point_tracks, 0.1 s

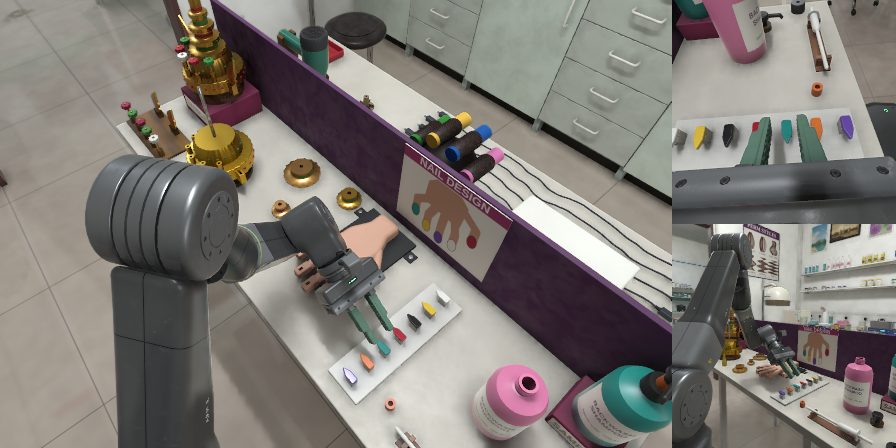R 75 188 755, 53 84 10, -77 52 -37, 27. Base. Camera 792, -3 -60 -80
0: (342.0, 272.8, 0.743)
1: (387.4, 321.4, 0.764)
2: (367.9, 337.8, 0.747)
base: (0.000, 0.000, 0.000)

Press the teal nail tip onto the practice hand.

0: (345.0, 277.6, 0.742)
1: (390.3, 326.0, 0.763)
2: (370.9, 342.5, 0.746)
